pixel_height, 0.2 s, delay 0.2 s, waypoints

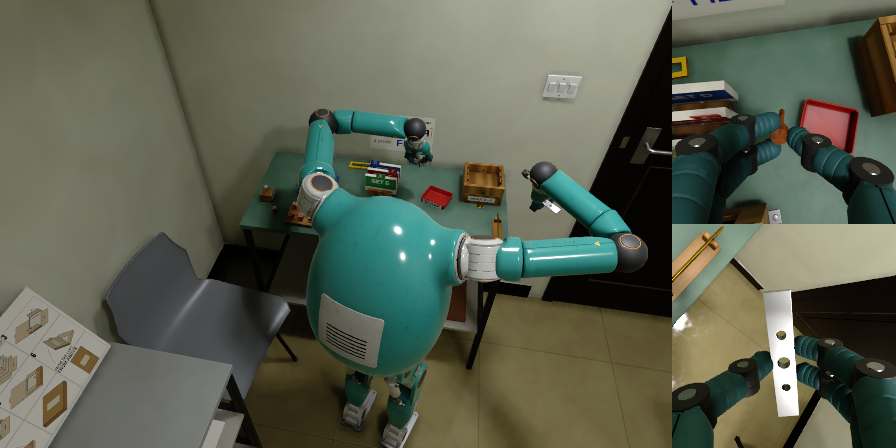R 624 1032 1113, 37 83 43, 71 -55 44, 13, tips 0 -16 145, 12 14 147, -12 15 147. L 262 1062 1390, 19 87 45, 91 2 -41, 3, tips 0 10 146, 12 -11 147, -12 -9 147. Base. Camera 1257, -3 70 71, 100 4 0

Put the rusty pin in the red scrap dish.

R544200225500500500487t500509496i500491497m500493498 L425160193508516506497t500496498i500504499m500503499 B500500500
